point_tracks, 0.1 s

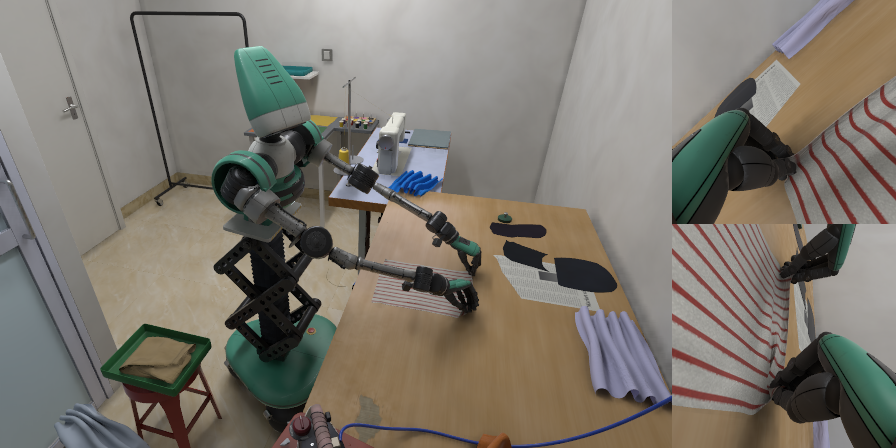R 417 270 1321, 55 82 17, 60 -53 60, 0, tips 16 43 123, 22 51 126, 5 44 124, -13 47 121, -28 49 110. L 487 171 1493, 22 88 41, -90 1 45, 0, tips 16 -46 125, 21 -55 127, 4 -44 124, -13 -47 122, -27 -49 109. Base. Camera 1731, -1 -86 -51
0: (446.4, 277.6, 1.301)
1: (464.2, 309.4, 1.315)
2: (466.8, 305.3, 1.327)
3: (0.016, 0.043, 0.123)
4: (0.022, 0.051, 0.126)
5: (0.005, 0.044, 0.124)
6: (-0.013, 0.047, 0.121)
7: (-0.028, 0.049, 0.110)
10: (467.1, 241.7, 1.444)
11: (467.0, 270.3, 1.498)
12: (472.8, 270.6, 1.489)
13: (0.016, -0.046, 0.125)
14: (0.021, -0.055, 0.127)
15: (0.004, -0.044, 0.124)
16: (-0.013, -0.047, 0.122)
17: (-0.027, -0.049, 0.109)
base: (0.000, 0.000, 0.000)

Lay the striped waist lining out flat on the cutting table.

0: (446.6, 277.4, 1.302)
1: (464.6, 309.3, 1.315)
2: (467.2, 305.2, 1.327)
3: (0.019, 0.070, 0.109)
4: (0.019, 0.030, 0.116)
5: (0.005, 0.038, 0.121)
6: (-0.012, 0.047, 0.121)
7: (-0.028, 0.050, 0.110)
10: (467.1, 242.0, 1.444)
11: (467.1, 270.6, 1.498)
12: (472.8, 270.8, 1.490)
13: (0.019, -0.077, 0.109)
14: (0.019, -0.031, 0.116)
15: (0.005, -0.038, 0.120)
